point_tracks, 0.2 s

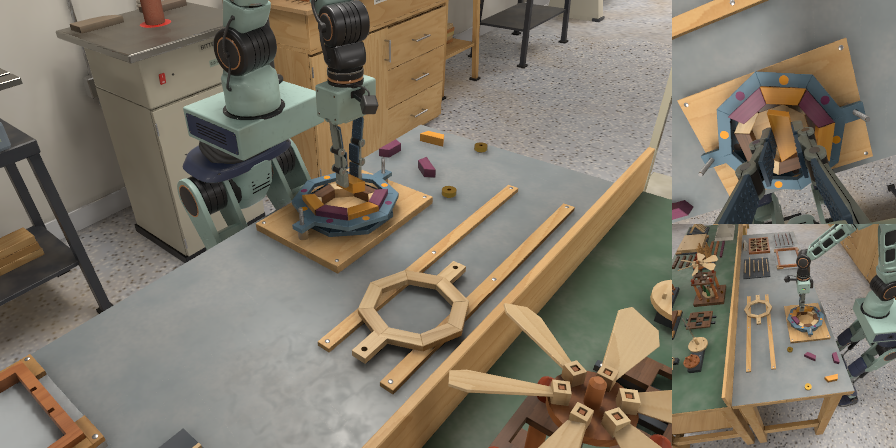R 25 -99 1102, 4 83 56, -73 41 -55, 23. Base. Camera 662, -5 -82 -56
0: (345.8, 113.3, 1.035)
1: (355.7, 167.6, 1.114)
2: (339.8, 175.6, 1.090)
base: (0.000, 0.000, 0.000)

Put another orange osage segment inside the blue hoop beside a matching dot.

0: (363.2, 109.2, 1.070)
1: (371.2, 163.4, 1.144)
2: (357.6, 167.9, 1.132)
